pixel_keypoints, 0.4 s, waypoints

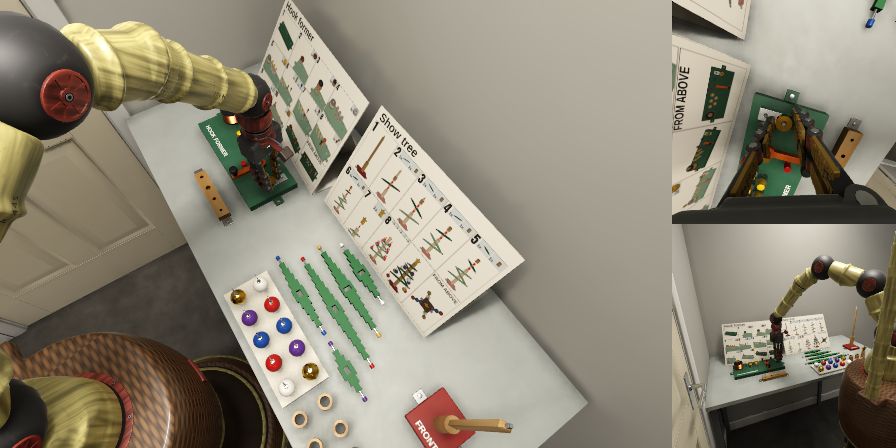R -168 -116 979, -1 46 89, -61 70 -37, 30. Base. Camera 877, 1 -46 -89

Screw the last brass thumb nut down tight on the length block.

R426386500431419501436442498 B500500500
